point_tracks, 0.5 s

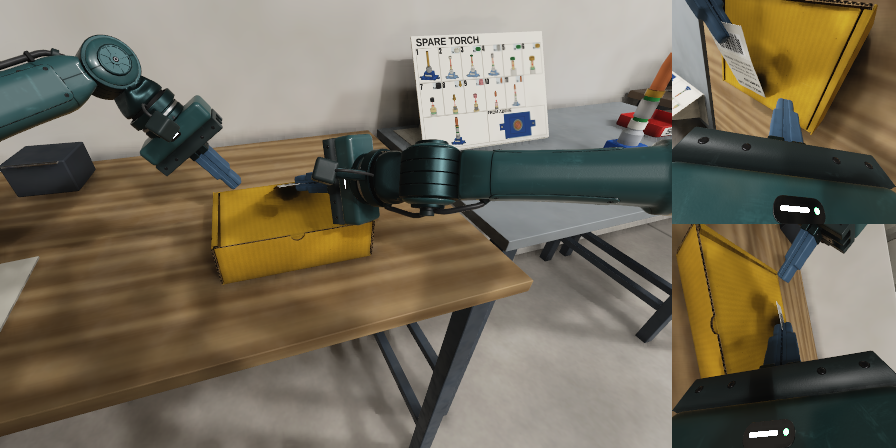R -47 -63 497, -71 -5 70, -13 -97 -20, 0. L -169 -73 532, 55 57 61, -79 60 14, 0. Base. Head 2 36. Camera 370, 0 -81 -59
0: (365.0, 178.3, 0.413)
1: (304.8, 188.4, 0.499)
2: (302.9, 175.1, 0.495)
10: (167.3, 122.1, 0.459)
11: (226.3, 182.1, 0.533)
12: (235.4, 174.5, 0.530)
base: (0.000, 0.000, 0.000)
head: (0.036, 0.629)

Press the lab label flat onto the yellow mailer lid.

0: (368.3, 202.6, 0.418)
1: (308.3, 208.3, 0.505)
2: (306.4, 195.5, 0.501)
10: (179.1, 121.6, 0.463)
11: (236.0, 181.1, 0.538)
12: (245.1, 173.6, 0.535)
